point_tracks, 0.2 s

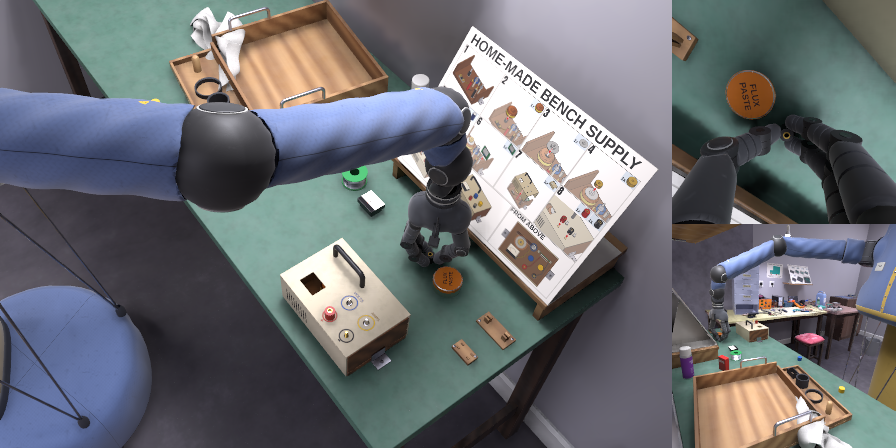R 184 57 1370, 1 59 80, -96 -23 18, 4, tips 0 -15 177, 15 11 178, -15 12 178. Base. Camera 1159, 0 -59 -80
0: (438.0, 215.2, 1.274)
1: (437.2, 254.5, 1.368)
2: (425.1, 251.5, 1.372)
3: (0.000, -0.015, 0.177)
4: (0.015, 0.011, 0.178)
5: (-0.015, 0.012, 0.178)
base: (0.000, 0.000, 0.000)

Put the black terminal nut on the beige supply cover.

0: (439.8, 206.6, 1.253)
1: (437.8, 246.8, 1.348)
2: (427.4, 244.3, 1.352)
3: (0.000, -0.006, 0.173)
4: (0.015, 0.004, 0.175)
5: (-0.015, 0.004, 0.175)
